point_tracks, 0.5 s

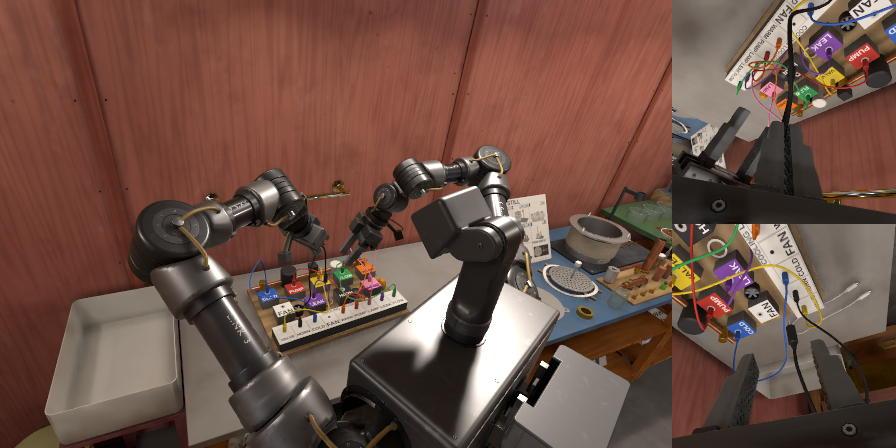R 31 89 1068, -55 75 36, 20 54 -81, 46. L -51 67 974, 27 49 83, -81 -35 47, 3. Camera 922, 7 -86 -51
0: (370.6, 222.6, 1.025)
1: (343.3, 247.5, 1.095)
2: (348.6, 261.7, 1.041)
10: (299.1, 226.4, 0.874)
11: (311.7, 247.0, 0.979)
12: (318.7, 250.4, 0.968)

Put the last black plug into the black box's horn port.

0: (361.2, 233.1, 1.033)
1: (334.3, 256.8, 1.103)
2: (339.1, 271.5, 1.049)
10: (299.1, 226.4, 0.874)
11: (312.1, 247.2, 0.978)
12: (318.3, 250.2, 0.969)
